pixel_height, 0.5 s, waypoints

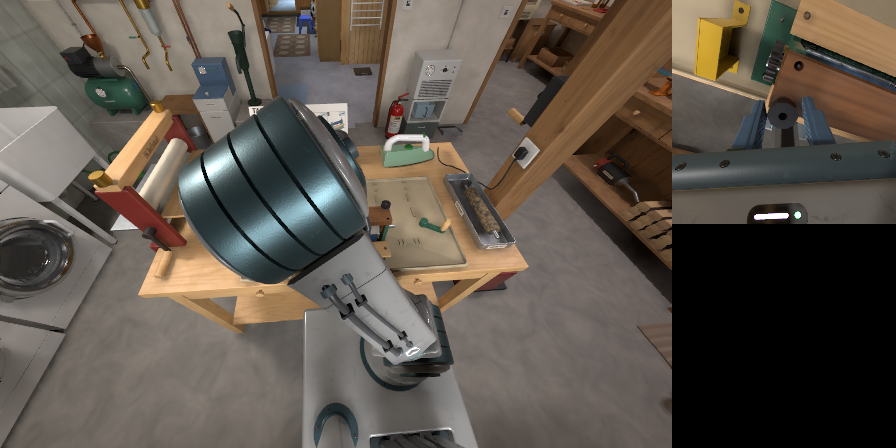R -90 529 398, 0 100 -1, 87 0 49, 37. Base. Camera 741, 0 81 59, 100 0 0

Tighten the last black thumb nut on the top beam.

R305219212500382500500 B500500500
